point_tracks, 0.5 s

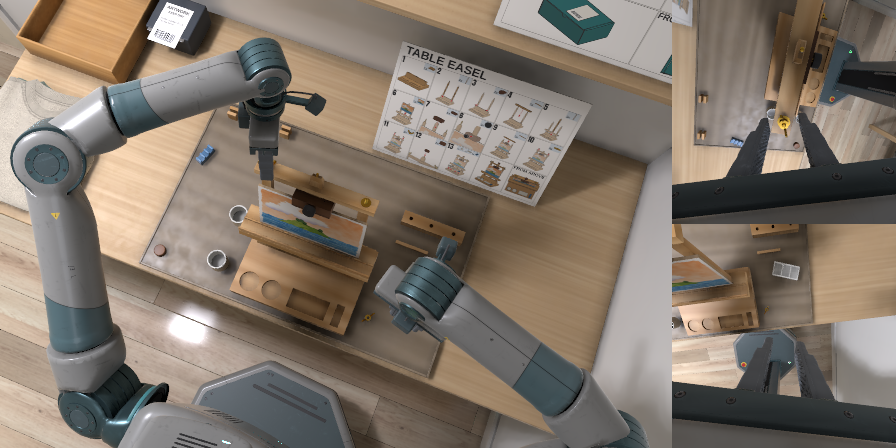R 123 161 1088, 0 28 96, 80 58 -17, 34. L -128 -116 1179, -7 46 88, -1 88 -47, 44. Camera 1455, 0 -28 -96
0: (414.5, 304.8, 0.973)
1: (393.3, 306.3, 1.092)
2: (418.9, 325.2, 1.083)
10: (265.1, 122.5, 1.073)
11: (265.6, 175.7, 1.164)
12: (267.6, 147.1, 1.194)

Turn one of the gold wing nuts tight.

0: (414.3, 304.7, 0.973)
1: (393.1, 306.3, 1.092)
2: (418.7, 325.1, 1.083)
10: (265.5, 122.7, 1.073)
11: (282.5, 166.9, 1.176)
12: (250.8, 155.6, 1.181)
